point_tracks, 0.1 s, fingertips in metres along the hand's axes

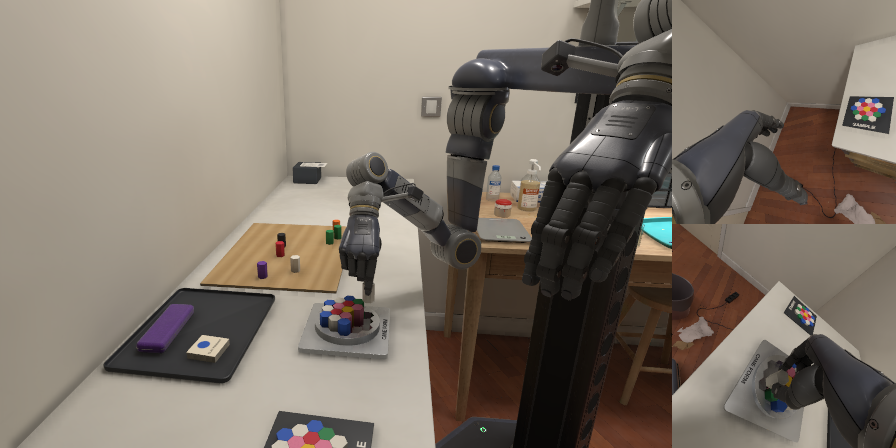R 65 123 900, 1 94 34, -15 34 -93, 9, tips 16 29 124, 16 61 126, 7 45 62, -10 43 56, -22 42 51. L 215 29 407, 1 94 35, 79 -22 58, 96, tips 15 12 123, 21 -106 124, 4 -106 125, -13 -107 122, -28 -104 102. Base. Camera 522, -1 -94 -34
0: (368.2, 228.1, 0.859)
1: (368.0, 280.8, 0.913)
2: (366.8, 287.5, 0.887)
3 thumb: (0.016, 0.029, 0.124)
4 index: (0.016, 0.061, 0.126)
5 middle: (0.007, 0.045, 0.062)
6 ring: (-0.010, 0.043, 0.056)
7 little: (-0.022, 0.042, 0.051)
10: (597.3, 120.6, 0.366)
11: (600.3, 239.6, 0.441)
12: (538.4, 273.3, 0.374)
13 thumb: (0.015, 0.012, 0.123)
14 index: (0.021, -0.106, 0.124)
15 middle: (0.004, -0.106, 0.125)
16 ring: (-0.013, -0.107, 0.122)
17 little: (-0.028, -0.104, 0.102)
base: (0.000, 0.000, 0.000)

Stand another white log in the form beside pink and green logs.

0: (368.2, 230.2, 0.861)
1: (367.3, 283.9, 0.910)
2: (366.4, 288.5, 0.891)
3 thumb: (0.017, 0.041, 0.121)
4 index: (0.017, 0.050, 0.122)
6 ring: (-0.011, 0.042, 0.056)
10: (597.5, 120.8, 0.366)
11: (600.4, 239.8, 0.441)
12: (538.5, 273.4, 0.374)
